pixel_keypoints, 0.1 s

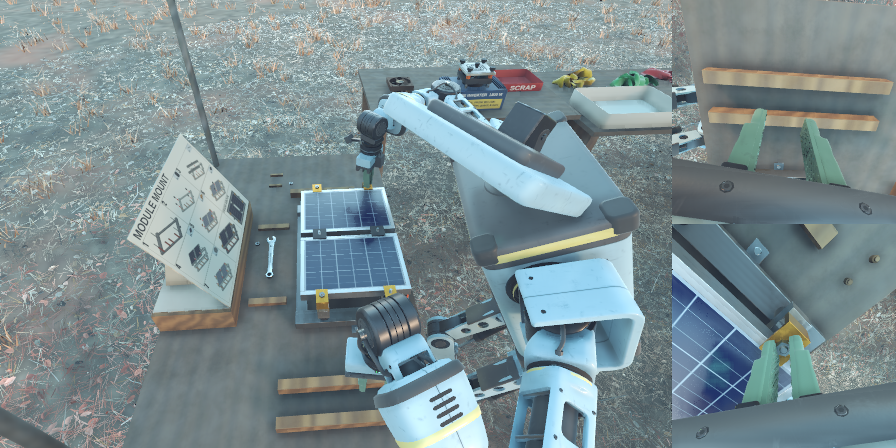R 107 -140 1192, 0 73 68, 45 -61 65, 12. L 71 291 645, -1 73 69, -100 -7 6, 34. Base. Camera 1643, 0 -73 -69

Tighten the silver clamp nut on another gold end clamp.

R533390500528438504532435495 L544691500523736500553740500 B500500500
